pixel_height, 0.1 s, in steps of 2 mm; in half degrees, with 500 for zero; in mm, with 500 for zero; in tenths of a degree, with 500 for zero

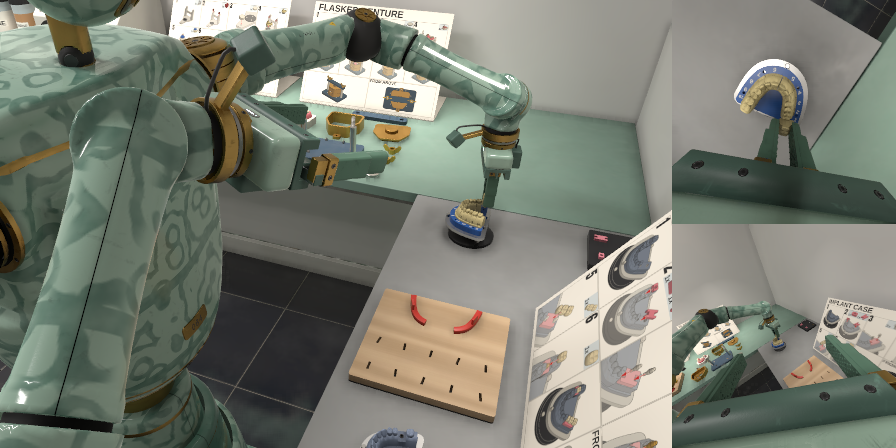R -3 246 500, 70 29 65, 66 7 -75, 110. L 308 594 932, 0 100 -3, 16 3 99, 15. Base. Camera 1533, 0 58 82, 100 0 0

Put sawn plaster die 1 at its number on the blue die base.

R332136643 L486198468500500500485
